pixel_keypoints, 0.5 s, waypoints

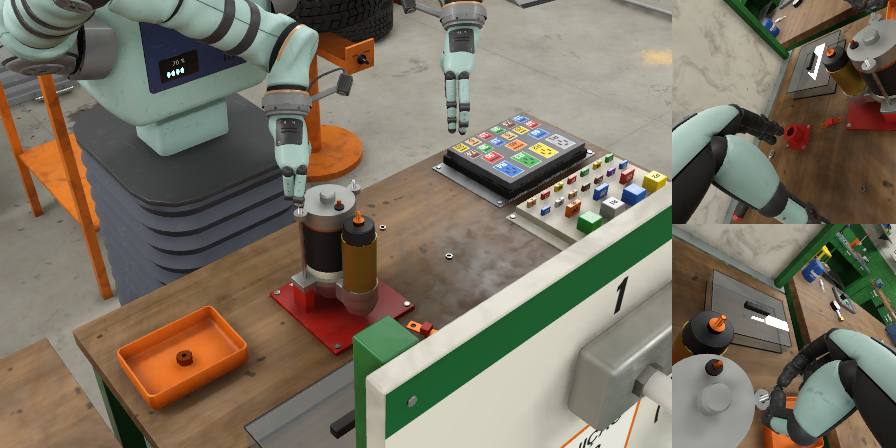R -49 -30 1039, 3 80 59, -3 59 -80, 1, tips 15 29 90, 16 47 92, 5 38 53. L 169 -166 1119, 3 80 60, 3 -60 80, 81, tips 13 10 103, 18 -89 104, 3 -90 105. Base. Camera 795, -3 -80 -60

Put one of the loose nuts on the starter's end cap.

R456354504462465502461475505t501507497i501494497m500500500 Lt500500500i500500500m500500500 B500500500
